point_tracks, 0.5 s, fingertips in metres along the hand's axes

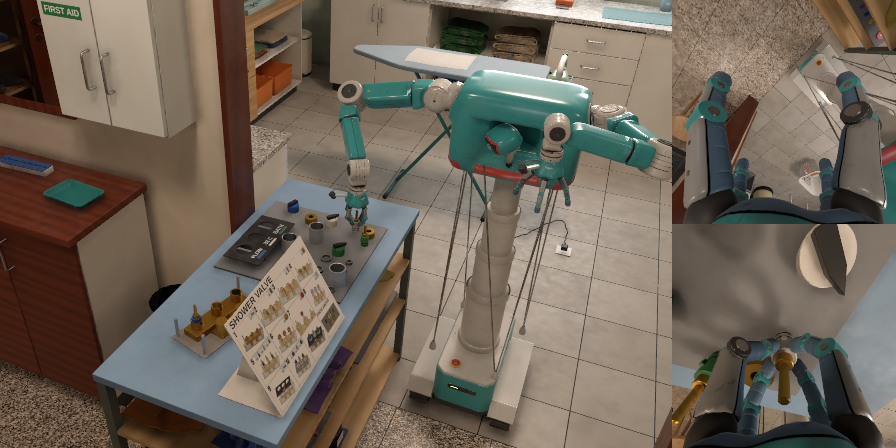R 71 -11 2368, -3 83 55, 72 -36 59, 21, tips 0 -16 122, 16 0 122, 0 19 123, -18 0 123. L 588 -77 1872, -2 83 55, -92 -24 32, 126, tips 0 73 123, 73 0 123, 0 -73 123, -73 0 123. Base. Camera 1348, 2 -83 -55
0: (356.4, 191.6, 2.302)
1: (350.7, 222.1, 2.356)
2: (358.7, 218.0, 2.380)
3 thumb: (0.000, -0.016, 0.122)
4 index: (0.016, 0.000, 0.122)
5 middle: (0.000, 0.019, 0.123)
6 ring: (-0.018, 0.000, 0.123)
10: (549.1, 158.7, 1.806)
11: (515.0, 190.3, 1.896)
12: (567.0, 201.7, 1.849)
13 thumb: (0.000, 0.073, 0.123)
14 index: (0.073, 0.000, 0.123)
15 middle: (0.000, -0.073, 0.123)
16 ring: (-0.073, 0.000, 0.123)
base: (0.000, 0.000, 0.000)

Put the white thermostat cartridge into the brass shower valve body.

0: (356.4, 178.3, 2.271)
1: (352.0, 208.8, 2.330)
2: (357.4, 206.3, 2.345)
3 thumb: (0.000, 0.000, 0.113)
4 index: (-0.006, 0.000, 0.109)
5 middle: (0.000, -0.006, 0.108)
6 ring: (0.006, 0.000, 0.108)
